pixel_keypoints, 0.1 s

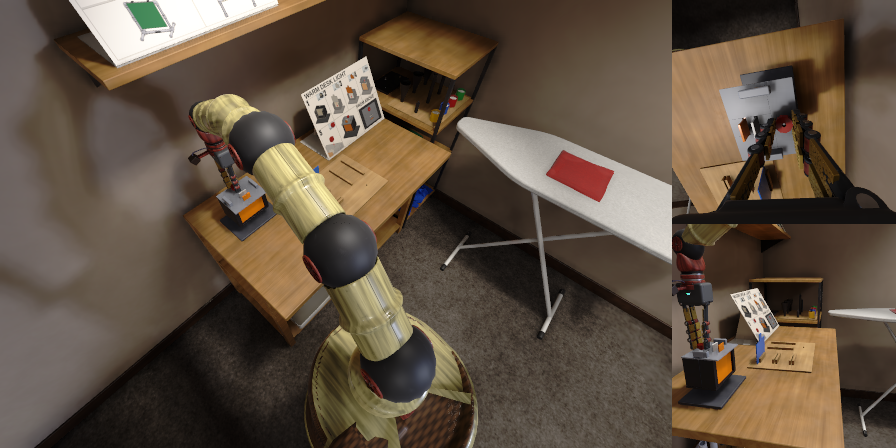R -360 -140 1038, 0 57 82, -65 -63 43, 26. Camera 945, 0 -57 -82

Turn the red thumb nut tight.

R387403500398446500398435499
